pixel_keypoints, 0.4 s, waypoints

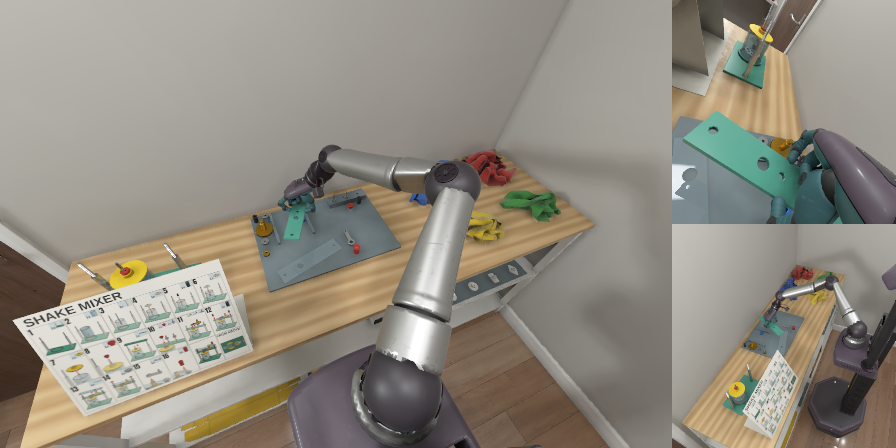R -124 -40 910, 0 66 75, -100 -6 6, 27, tips 16 19 107, 17 76 108, 6 45 62, -10 43 56, -22 42 51. Base. Camera 833, 0 -66 -75

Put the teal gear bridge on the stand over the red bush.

R396436414411483419403478427t500517494i502482494m500500500r500500500l500500500
